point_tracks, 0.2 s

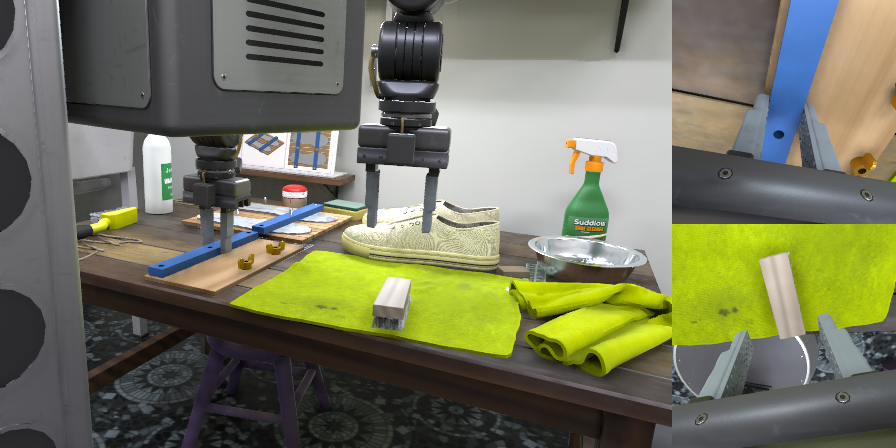R 82 -5 695, -4 97 24, 97 9 -23, 60. L -211 36 949, -4 97 24, 91 14 -40, 27. Base. Camera 291, 4 -97 -24
0: (404.7, 125.4, 0.666)
1: (368.1, 216.2, 0.703)
2: (429.3, 221.8, 0.686)
10: (215.5, 176.2, 0.921)
11: (227.2, 245.1, 0.940)
12: (205.4, 241.1, 0.959)
base: (0.000, 0.000, 0.000)

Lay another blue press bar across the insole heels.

0: (404.7, 125.5, 0.665)
1: (368.1, 216.3, 0.703)
2: (429.3, 222.0, 0.685)
10: (215.4, 176.1, 0.921)
11: (220.8, 243.9, 0.945)
12: (211.6, 242.2, 0.953)
